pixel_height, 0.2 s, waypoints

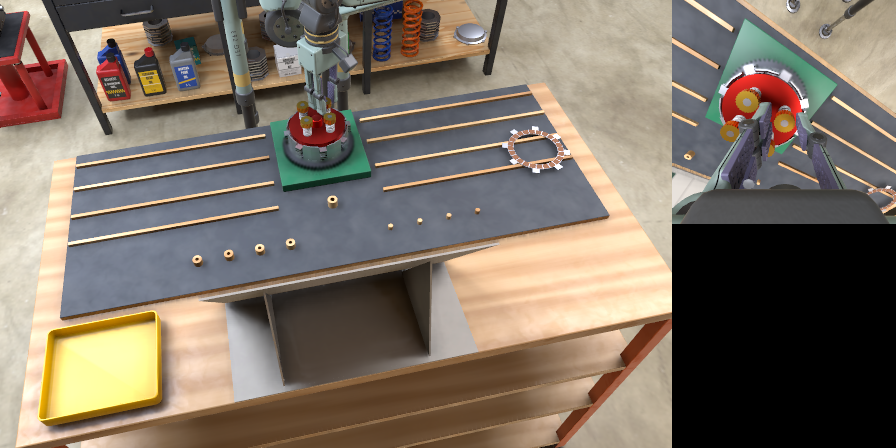R -46 785 937, 0 100 0, 73 0 69, 30. Base. Camera 926, -2 79 61, 100 3 0

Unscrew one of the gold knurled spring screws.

R324098141500561500500 B500500500
